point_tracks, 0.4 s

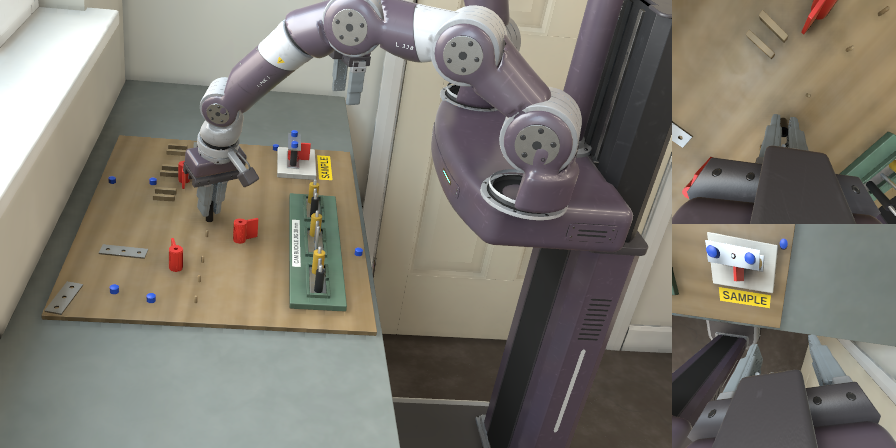R 21 -281 1652, -11 85 51, -38 -51 77, 68. L -228 -33 1400, -21 73 65, 83 -22 51, 12. Base. Camera 759, 11 -85 -52
0: (351.6, 35.7, 1.591)
1: (353.2, 98.8, 1.618)
2: (337.2, 83.3, 1.686)
10: (215.7, 152.1, 1.321)
11: (216.6, 202.7, 1.408)
12: (200.1, 206.4, 1.391)
base: (0.000, 0.000, 0.000)

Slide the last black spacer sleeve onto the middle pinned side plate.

0: (351.7, 35.7, 1.591)
1: (353.3, 98.9, 1.618)
2: (337.2, 83.3, 1.686)
10: (218.2, 121.1, 1.290)
11: (216.1, 175.5, 1.374)
12: (205.4, 177.5, 1.364)
